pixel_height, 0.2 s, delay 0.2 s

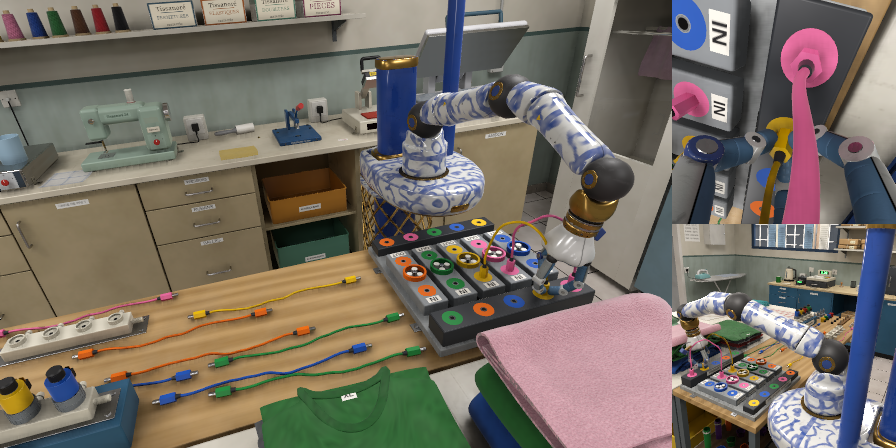R 394 534 650, -18 98 11, -1 11 -99, 10, tips 0 -15 144, 11 6 143, -9 7 142. Base. Camera 612, -3 48 88, 100 7 0

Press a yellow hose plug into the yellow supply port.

R544286078500500500508t500495500i503502500m497501500 B500500500
